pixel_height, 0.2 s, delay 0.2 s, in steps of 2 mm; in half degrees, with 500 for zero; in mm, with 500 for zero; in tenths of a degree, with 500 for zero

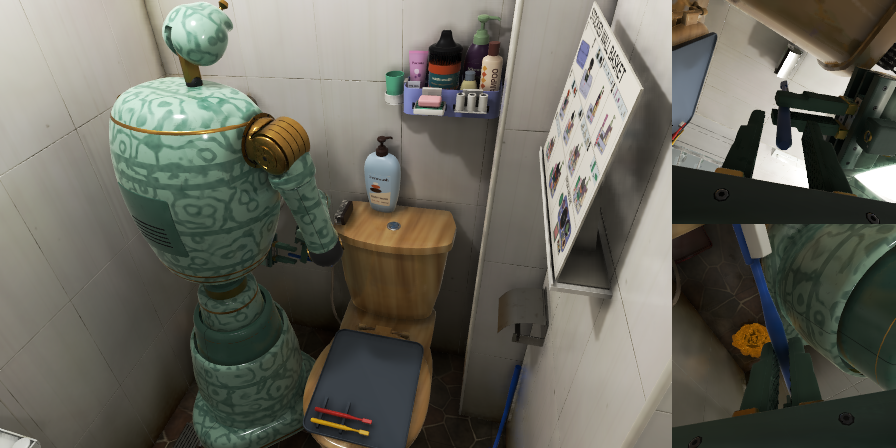R -176 1012 1180, -26 95 -16, -41 -26 -87, 11. L -220 1013 1200, 91 -1 -42, 11 -96 24, 35. Base. Camera 1228, -4 60 80, 100 7 0

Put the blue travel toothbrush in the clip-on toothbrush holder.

R307258109500500500490 L292254107500500500510
